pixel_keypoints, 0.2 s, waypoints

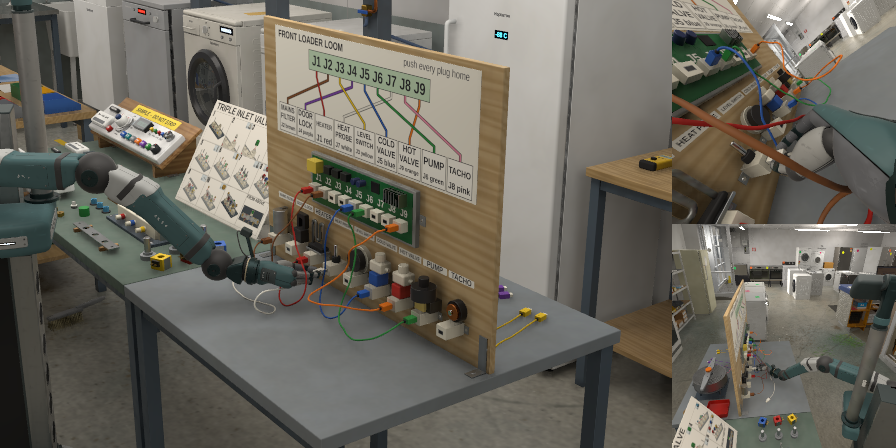R -49 114 2453, 85 -4 52, 50 35 -79, 5, tips 13 33 124, 15 60 126, 7 45 63. Base. Camera 995, -1 -94 -33

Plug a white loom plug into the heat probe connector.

R435574500477566499481570501t504516495i502483494m500500501 B500500500
